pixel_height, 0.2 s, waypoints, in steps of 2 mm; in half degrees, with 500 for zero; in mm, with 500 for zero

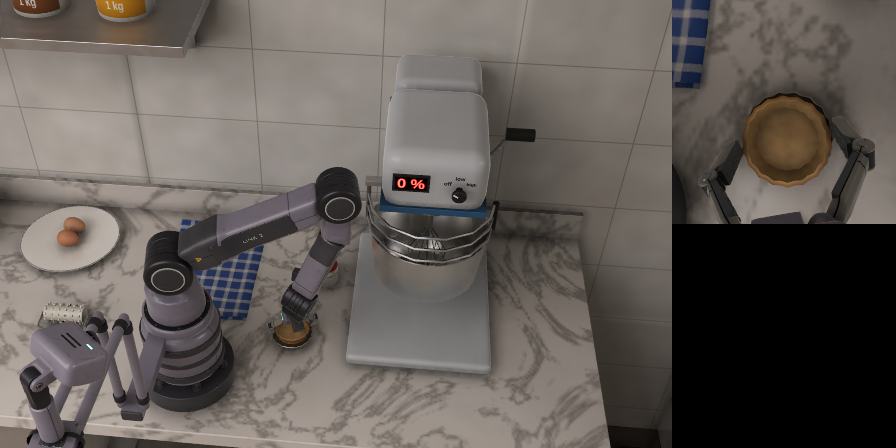R -98 1463 1299, -13 89 43, 97 1 26, 81. Camera 2403, 0 66 75, 100 0 0

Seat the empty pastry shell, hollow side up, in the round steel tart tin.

R291328465500500500499
